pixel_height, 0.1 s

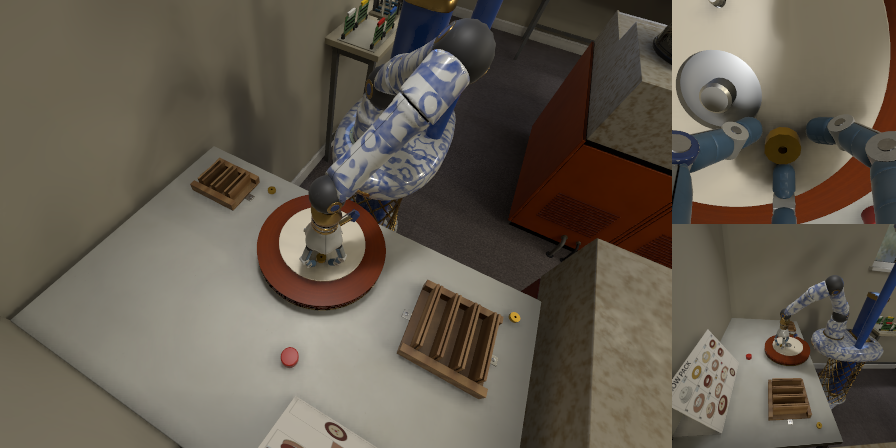R 23 724 390, 0 100 0, 12 0 -99, 37, tips 0 -27 147, 23 14 146, -23 13 147. Base. Camera 810, 7 82 56, 100 -8 0

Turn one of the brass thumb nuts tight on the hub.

R321256086500446500499t500501500i500500500m500500500 B500500500
